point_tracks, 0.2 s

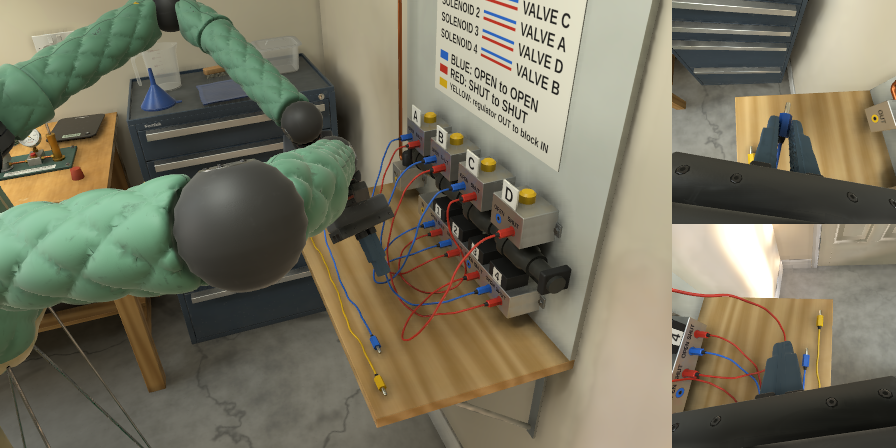R 80 78 958, 42 91 -4, -83 36 -43, 0. L -54 -151 1340, 8 29 95, 100 -7 -6, 13. Base. Camera 757, -7 -84 -54
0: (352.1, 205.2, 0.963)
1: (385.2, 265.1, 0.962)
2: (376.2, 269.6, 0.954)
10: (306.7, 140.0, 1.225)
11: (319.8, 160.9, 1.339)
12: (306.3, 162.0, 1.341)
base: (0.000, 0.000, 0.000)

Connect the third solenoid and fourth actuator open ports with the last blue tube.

0: (350.9, 208.4, 0.965)
1: (388.6, 266.0, 0.969)
2: (368.9, 275.5, 0.951)
10: (306.4, 140.0, 1.225)
11: (317.0, 161.1, 1.339)
12: (308.7, 161.7, 1.340)
